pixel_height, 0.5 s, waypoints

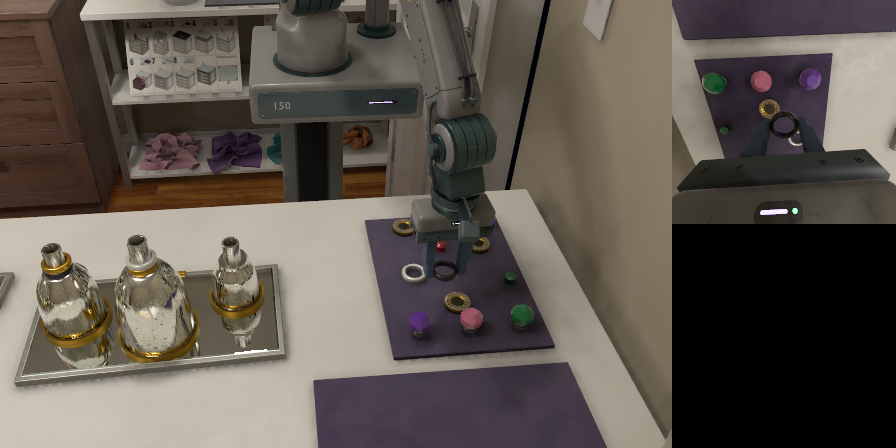R 169 672 716, 1 100 0, -99 1 -14, 40. Base. Camera 769, 0 63 77, 100 0 0

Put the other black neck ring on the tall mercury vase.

R328241168500499500460 B500500500
